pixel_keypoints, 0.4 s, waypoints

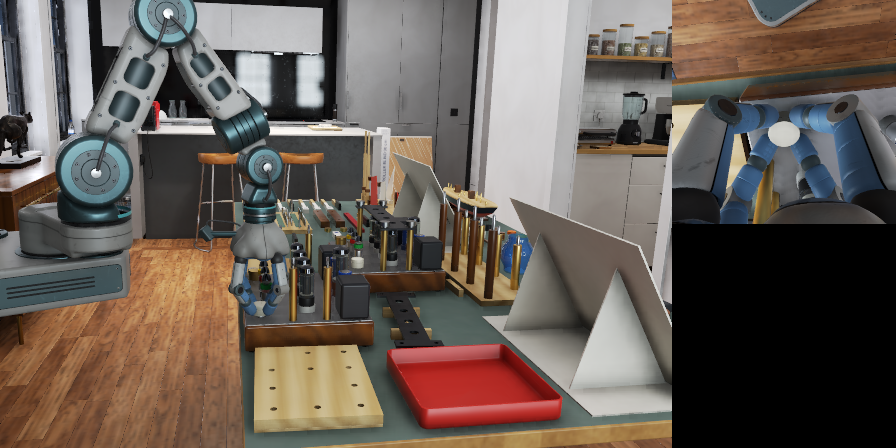R -142 149 1152, -2 98 21, 66 -14 74, 24, tips 0 -20 157, 21 0 157, 0 22 157, -22 0 157. Base. Camera 470, 2 -98 -21

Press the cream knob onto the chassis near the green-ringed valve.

R423524500414621499433612502t500498500i502500500m500502500r498500500
